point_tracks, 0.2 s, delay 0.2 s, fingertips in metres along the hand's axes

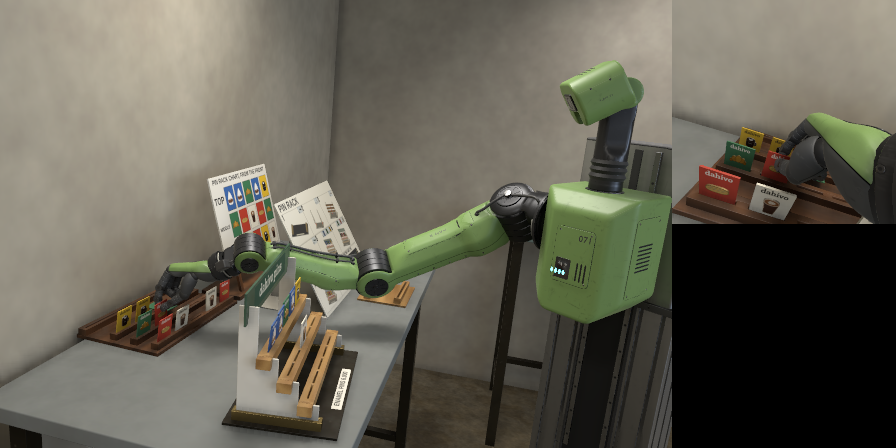R -369 180 1271, -49 87 4, -83 -47 30, 0, tips 21 48 121, 21 60 126, 5 35 76, -9 33 67. Base. Camera 552, 7 -97 -23
0: (191.2, 257.9, 1.266)
1: (168.3, 308.4, 1.268)
2: (161.5, 303.6, 1.274)
3 thumb: (0.021, 0.048, 0.121)
4 index: (0.021, 0.060, 0.126)
5 middle: (0.005, 0.035, 0.076)
6 ring: (-0.009, 0.033, 0.067)
base: (0.000, 0.000, 0.000)

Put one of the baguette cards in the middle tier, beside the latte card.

0: (190.8, 257.7, 1.264)
1: (167.8, 308.4, 1.266)
2: (161.0, 303.6, 1.272)
3 thumb: (0.021, 0.055, 0.118)
4 index: (0.021, 0.053, 0.123)
5 middle: (0.005, 0.034, 0.077)
6 ring: (-0.009, 0.032, 0.067)
